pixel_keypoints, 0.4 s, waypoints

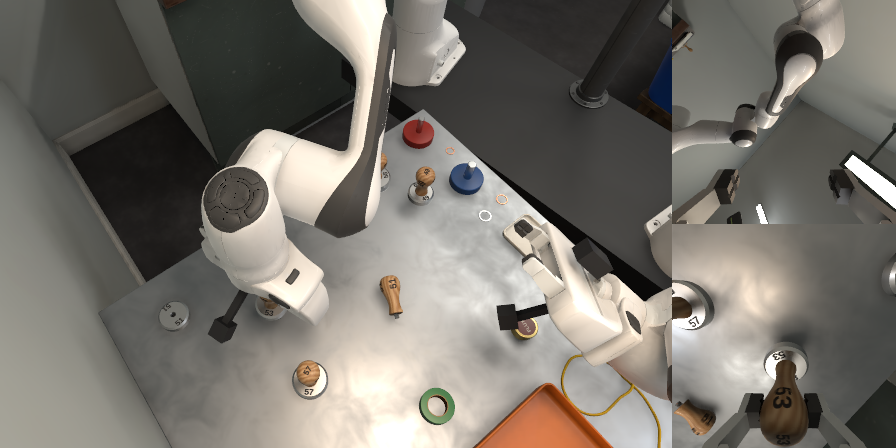R -103 105 747, 0 47 88, -84 -47 26, 34. L 239 28 599, -76 -63 -15, -22 47 -86, 76. Camera 796, 0 -48 -88

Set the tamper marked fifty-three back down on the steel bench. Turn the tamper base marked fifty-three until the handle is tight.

R419558520439608522429599511 L755619500
